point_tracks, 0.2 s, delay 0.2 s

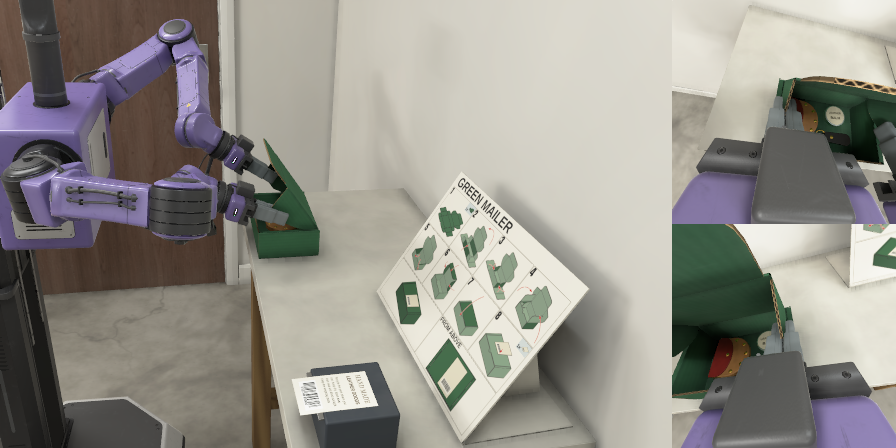R -120 -16 1398, 89 28 35, 19 47 -86, 6. L -159 -118 1546, 77 46 44, 22 45 -86, 6. Base. Camera 1606, 6 -89 -46
0: (227.8, 199.3, 1.356)
1: (279.3, 213.0, 1.409)
2: (280.7, 218.4, 1.386)
10: (227.4, 149.2, 1.494)
11: (270.1, 176.4, 1.535)
12: (268.7, 172.3, 1.558)
base: (0.000, 0.000, 0.000)

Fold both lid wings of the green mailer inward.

0: (226.7, 203.0, 1.360)
1: (278.9, 214.7, 1.410)
2: (280.2, 219.9, 1.389)
10: (225.3, 152.2, 1.496)
11: (269.0, 177.8, 1.536)
12: (267.8, 174.1, 1.557)
